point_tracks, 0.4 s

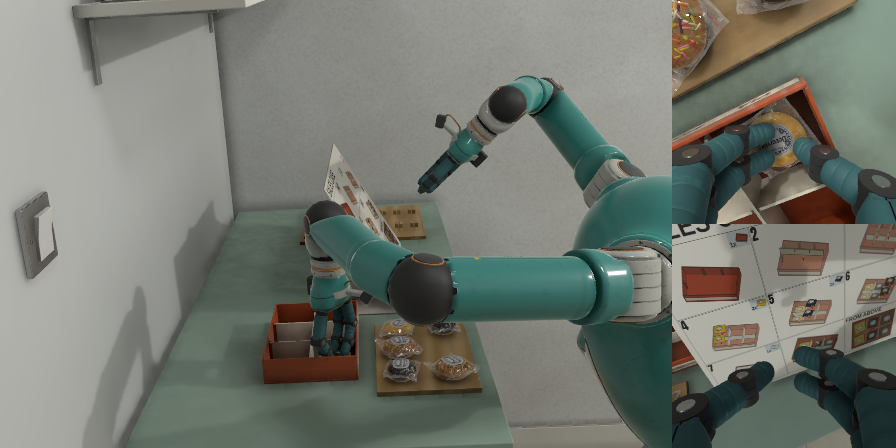R 186 -80 1686, -62 64 45, 34 -29 89, 15, tips 0 -16 145, 12 16 147, -12 15 147. L -4 219 1412, 5 95 31, -51 29 -81, 13, tips 0 16 145, 12 -15 147, -12 -14 147. Base. Camera 671, -6 -95 -30
0: (466.0, 143.9, 1.632)
1: (423.5, 186.1, 1.670)
2: (427.5, 181.9, 1.701)
3: (0.000, -0.016, 0.145)
4: (0.012, 0.016, 0.147)
5: (-0.012, 0.015, 0.147)
10: (329.0, 285.9, 1.375)
11: (327.9, 354.5, 1.399)
12: (337.7, 346.3, 1.426)
13: (0.000, 0.016, 0.145)
14: (0.012, -0.015, 0.147)
15: (-0.012, -0.014, 0.147)
base: (0.000, 0.000, 0.000)

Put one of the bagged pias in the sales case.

0: (466.0, 143.9, 1.632)
1: (423.4, 186.1, 1.670)
2: (427.5, 181.9, 1.701)
10: (329.1, 286.2, 1.374)
11: (326.6, 355.1, 1.398)
12: (339.4, 347.0, 1.424)
13: (0.000, 0.018, 0.146)
14: (0.012, -0.017, 0.147)
15: (-0.012, -0.017, 0.146)
